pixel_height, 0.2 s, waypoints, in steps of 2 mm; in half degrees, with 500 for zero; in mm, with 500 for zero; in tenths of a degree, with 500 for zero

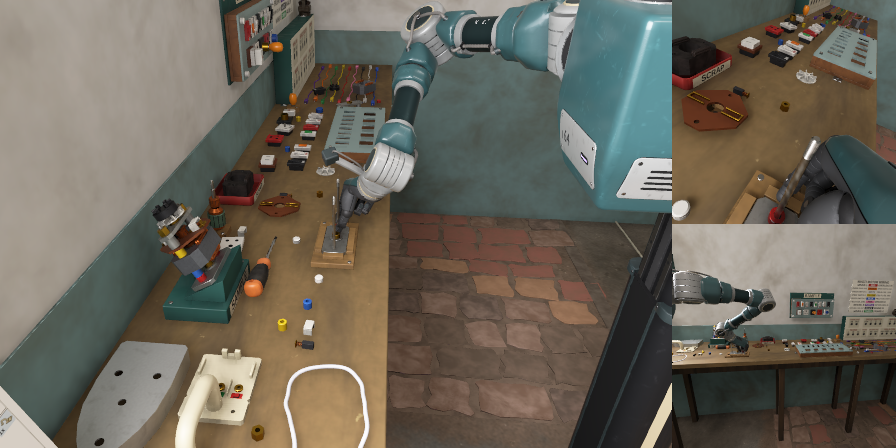R 6 540 919, -37 93 1, 0 -1 100, 12, tips 15 28 124, 15 65 125, 7 44 67, -10 41 61, -22 40 55. Base. Camera 1375, 0 51 86, 100 0 0

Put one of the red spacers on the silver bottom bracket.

R341217423500500500501t500499500i500501500m500500504r500500502l501499503
